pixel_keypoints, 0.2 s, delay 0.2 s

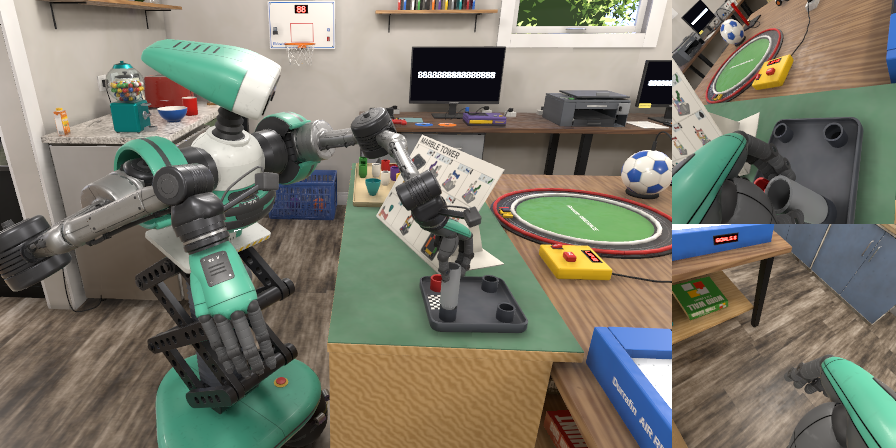R -113 147 655, 15 75 65, 37 56 -74, 96, tips 15 -12 123, 21 106 124, 4 106 125, -13 107 122, -28 104 102. L 235 98 950, 1 92 38, -75 26 -60, 27, tips 15 -26 124, 24 -67 125, 6 -69 125, -10 -43 56, -22 -42 51. Base. Camera 1338, 0 -92 -38

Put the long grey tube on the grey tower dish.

R393568500 L620495504609581509619573499t503468488i498516495m500517493r500500500l501501500 B500500500
